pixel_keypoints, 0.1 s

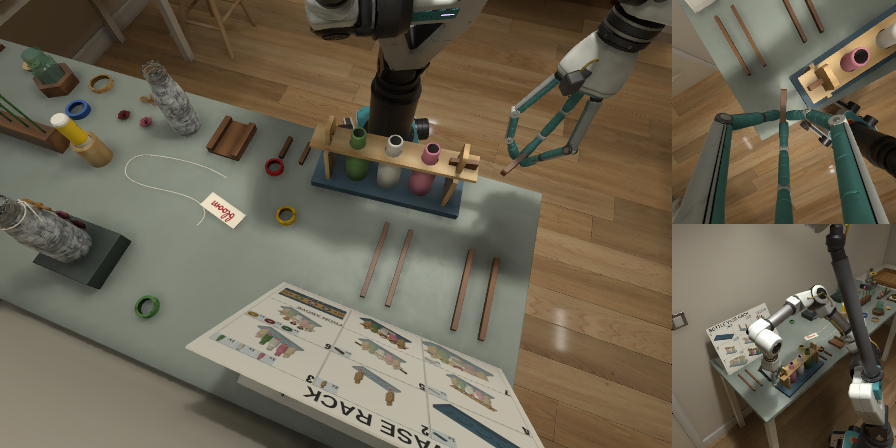R 322 -118 589, -14 54 83, -19 -84 51, 7, tips 0 -12 199, 8 4 198, -8 4 198. Base. Camera 656, -2 -41 -91

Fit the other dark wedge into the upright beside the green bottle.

R722277455679382462672371456t500504499i494495497m504497498 B500500500
